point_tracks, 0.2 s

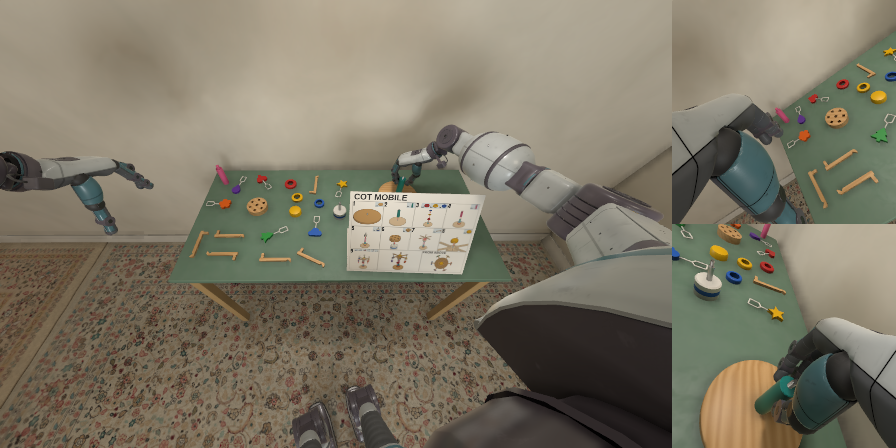R 293 -186 970, 1 60 80, -87 -39 30, 20, tips 20 41 153, 34 84 155, 9 79 155. L -511 -49 550, 0 58 81, -5 81 -58, 119, tips 22 14 152, 30 -130 154, 6 -130 154. Base. Head -20 54. Camera 775, 0 -59 -81
0: (409.7, 156.8, 0.873)
1: (407.1, 181.5, 0.964)
2: (398.2, 178.4, 0.976)
3: (0.020, 0.041, 0.153)
4: (0.034, 0.084, 0.155)
5: (0.009, 0.079, 0.155)
10: (82.3, 164.1, 0.453)
11: (108.9, 226.2, 0.510)
12: (142.6, 182.9, 0.591)
13: (0.022, 0.014, 0.152)
14: (0.030, -0.130, 0.154)
15: (0.006, -0.130, 0.154)
base: (0.000, 0.000, 0.000)
head: (-0.347, 0.944)

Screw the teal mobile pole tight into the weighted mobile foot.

0: (410.3, 157.0, 0.873)
1: (407.4, 181.5, 0.964)
2: (398.2, 178.4, 0.975)
3: (0.021, 0.041, 0.153)
4: (0.034, 0.085, 0.155)
5: (0.009, 0.080, 0.154)
10: (82.5, 164.1, 0.453)
11: (108.9, 226.1, 0.510)
12: (142.6, 183.0, 0.591)
